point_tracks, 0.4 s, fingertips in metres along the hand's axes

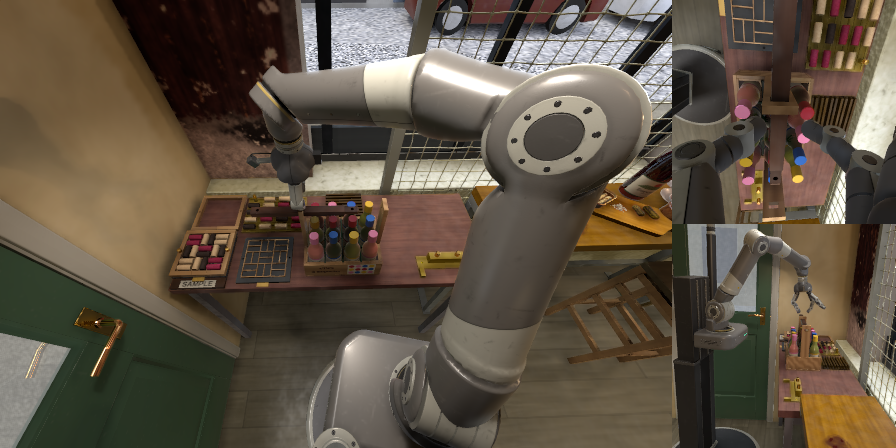R -97 -80 679, 1 51 86, -4 -86 51, 38, tips 0 -32 175, 30 122 160, 0 30 178, -30 124 157. Base. Camera 1664, 0 -60 -80
0: (293.0, 162.6, 0.576)
1: (299.6, 202.6, 0.664)
2: (300.3, 185.9, 0.694)
3 thumb: (0.000, -0.032, 0.175)
4 index: (0.030, 0.122, 0.160)
5 middle: (0.000, 0.030, 0.178)
6 ring: (-0.030, 0.124, 0.157)
base: (0.000, 0.000, 0.000)

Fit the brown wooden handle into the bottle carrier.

0: (326.6, 168.4, 0.595)
1: (328.3, 206.9, 0.682)
2: (327.8, 190.5, 0.713)
3 thumb: (0.000, -0.031, 0.175)
4 index: (0.030, 0.124, 0.157)
6 ring: (-0.030, 0.124, 0.156)
base: (0.000, 0.000, 0.001)
